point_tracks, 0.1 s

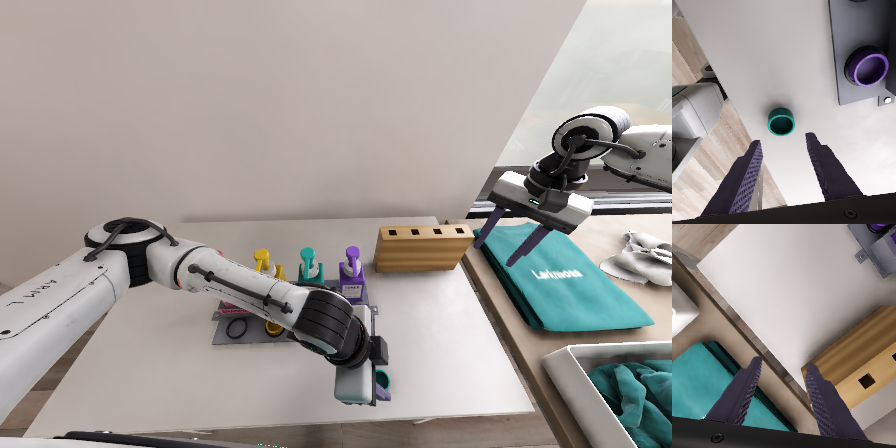R 349 59 491, 0 71 71, -70 -51 51, 56. L 91 295 439, 41 68 61, 10 -70 70, 56. Base. Camera 585, 0 -71 -71
0: (527.3, 208.6, 0.406)
1: (513.5, 260.2, 0.471)
2: (476.6, 240.4, 0.510)
10: (360.5, 354.2, 0.365)
11: (380.5, 352.1, 0.466)
12: (382.1, 397.7, 0.412)
base: (0.000, 0.000, 0.000)

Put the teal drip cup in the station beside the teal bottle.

0: (527.4, 208.7, 0.406)
1: (513.5, 260.2, 0.471)
2: (476.6, 240.5, 0.510)
10: (359.9, 356.5, 0.378)
11: (380.5, 354.3, 0.477)
12: (381.6, 399.0, 0.424)
